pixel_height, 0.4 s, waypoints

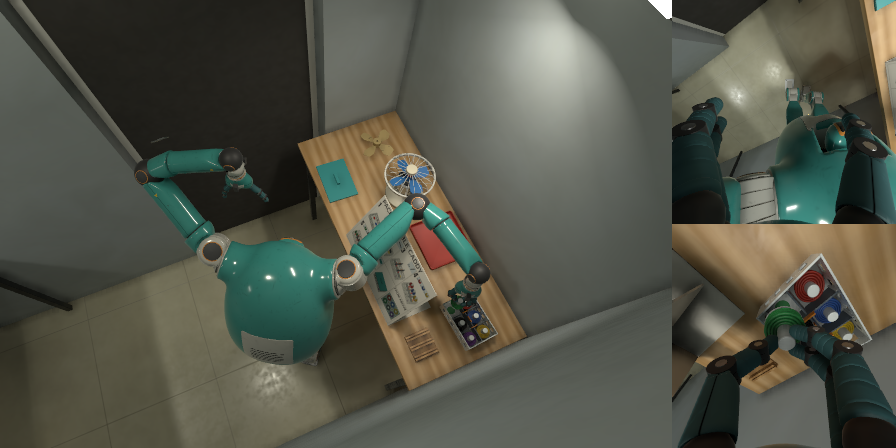R 483 1547 366, 0 99 -15, 97 -4 -24, 9, tips 0 -13 145, 12 14 146, -12 12 146. L -307 1335 692, 0 100 -1, 98 0 -18, 126, tips 0 75 145, 12 -74 147, -12 -74 147. Base. Camera 1681, 1 92 40, 100 -1 0

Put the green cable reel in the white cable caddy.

R459301135501500500491t500516493i500487494m500488495 L244196348501500500500 B496500500
